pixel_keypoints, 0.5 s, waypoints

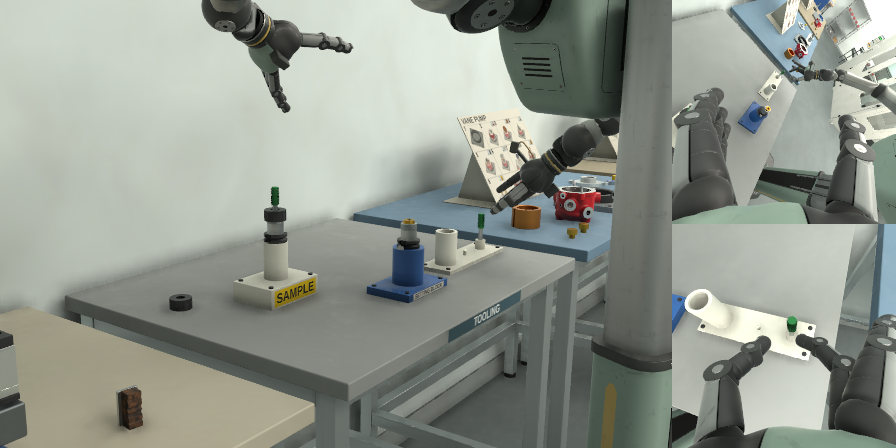R 379 -41 1923, -70 61 37, 31 -21 93, 28, tips 0 -25 145, 23 99 132, 0 21 146, -23 99 133. L -44 -268 1460, 54 29 79, 78 -54 -33, 126, tips 0 76 145, 23 -74 147, 0 -74 147, -23 -74 147. Base. Camera 1369, 0 -97 -22

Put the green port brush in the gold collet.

R704428505661478504665471507t500501500i500504497m500501500r500503498 L434226500506236500443309500 B500500500
